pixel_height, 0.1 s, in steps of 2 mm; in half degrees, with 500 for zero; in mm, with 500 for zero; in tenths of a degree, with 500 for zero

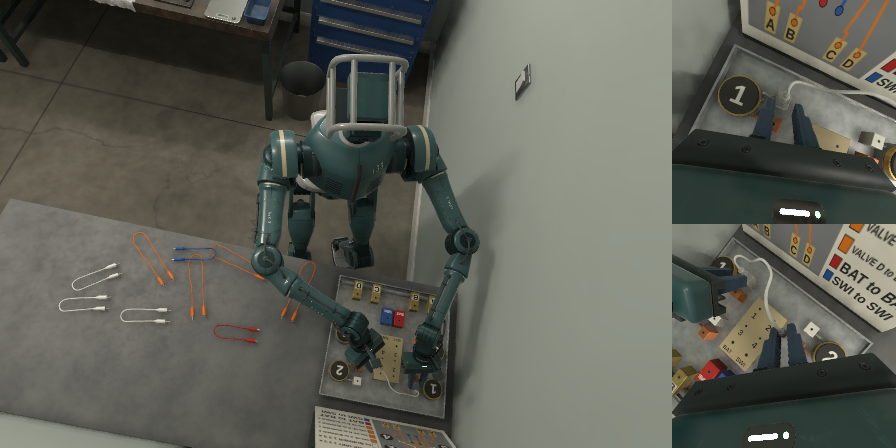R 269 1288 116, 38 82 -43, -75 0 -66, 11. L 419 1344 69, 1 81 -59, -100 -1 -3, 25. Base. Camera 2203, 11 91 41, 99 -12 0

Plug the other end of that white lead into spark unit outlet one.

R371365457500500500489 L417378441500500500500 B500500500
